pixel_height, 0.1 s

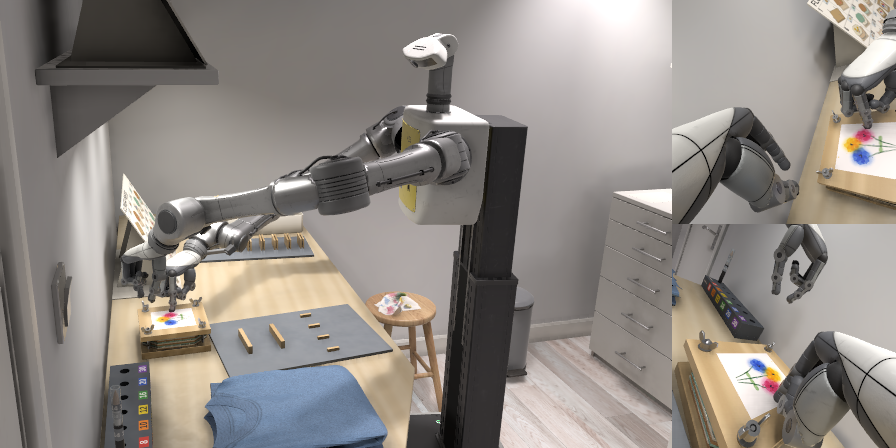R -391 701 1516, -12 93 -34, -53 -35 -77, 0, tips 23 48 87, 18 53 135, 7 47 80, -11 43 71. L -407 596 1354, -6 100 1, 87 6 -48, 6, tips 16 -34 134, 17 -66 135, 7 -47 80, -11 -44 71. Base. Camera 772, 1 30 95, 100 -2 0

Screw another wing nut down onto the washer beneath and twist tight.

R172313051502500498500t500500500i497514503m500500500r501500500 L144296165502475498499t500500500i501501500m500500500r500500499 B500500500
